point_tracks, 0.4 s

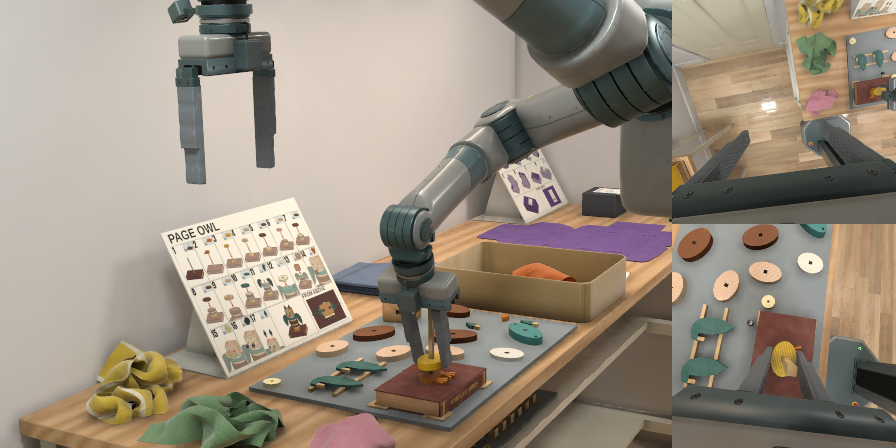R 166 228 1825, 20 86 47, 85 8 -52, 43. L -132 -74 1342, 3 98 20, 55 -19 81, 128. Base. Camera 680, -3 -98 -20
0: (419.5, 297.7, 1.769)
1: (414.8, 352.6, 1.841)
2: (447.5, 357.8, 1.809)
10: (226.3, 69.9, 1.317)
11: (266.3, 157.2, 1.402)
12: (192.4, 173.7, 1.282)
base: (0.000, 0.000, 0.000)

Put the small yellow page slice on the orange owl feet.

0: (420.0, 306.9, 1.772)
1: (417.4, 361.9, 1.842)
2: (444.8, 366.5, 1.814)
10: (226.5, 69.8, 1.317)
11: (266.4, 157.2, 1.402)
12: (192.6, 173.6, 1.282)
